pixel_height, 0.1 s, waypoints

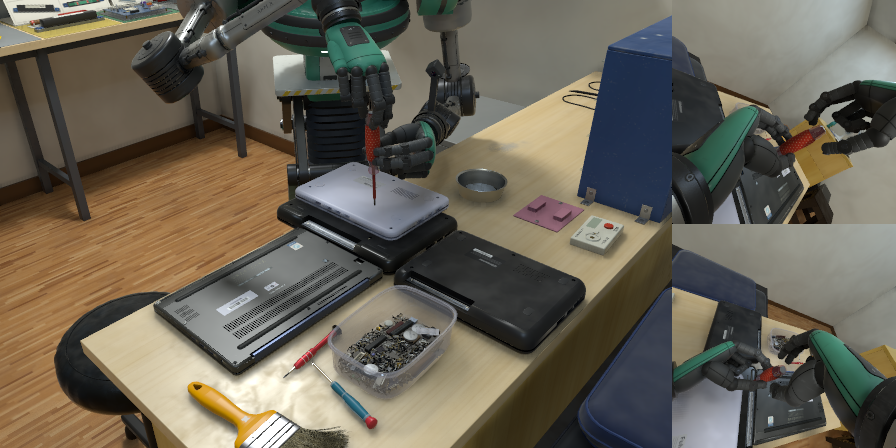R 46 333 881, 6 100 -3, 36 -4 -93, 40, tips 15 19 124, 24 74 125, 6 74 125, -10 41 66, -22 39 60. L 56 395 880, -89 1 -46, -46 1 89, 16, tips 14 -30 124, 23 -61 125, 6 -60 125, -10 -43 56, -22 -41 51. Base. Camera 584, -1 51 86, 100 2 0

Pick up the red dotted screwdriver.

R371123237499500499499t500500500i500500500m500500500r500500499l500500500 L375152188500500499485t504481494i498513495m500506498r500500500l501500500 B500500500
